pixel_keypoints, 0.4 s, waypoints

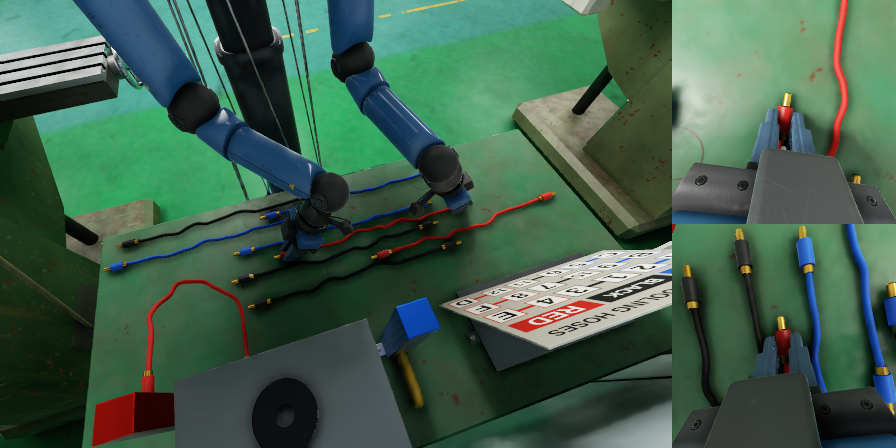R -112 67 714, -45 56 70, -29 -83 48, 16. L 314 -51 765, 51 29 81, 30 82 -49, 15. Base. Camera 667, -4 -50 -87

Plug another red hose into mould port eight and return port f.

R468476443451535443449525437 L616423438627460451623451442 B500500500
